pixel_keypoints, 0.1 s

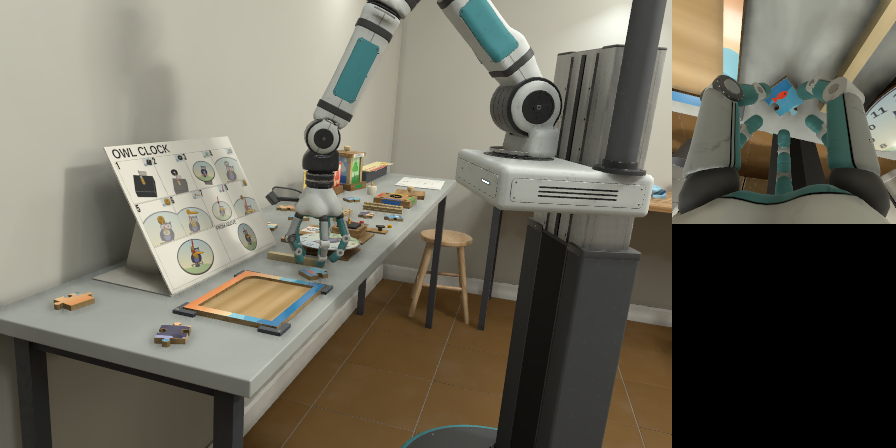R -44 66 1180, -6 97 23, 82 -8 57, 59, tips 0 -37 147, 36 -11 146, 22 30 147, -22 30 147, -36 -11 147. Base. Camera 388, 6 -97 -23

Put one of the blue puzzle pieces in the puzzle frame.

R482464500464548502493542499t500499500i500500500m500500500r501499500l500500500
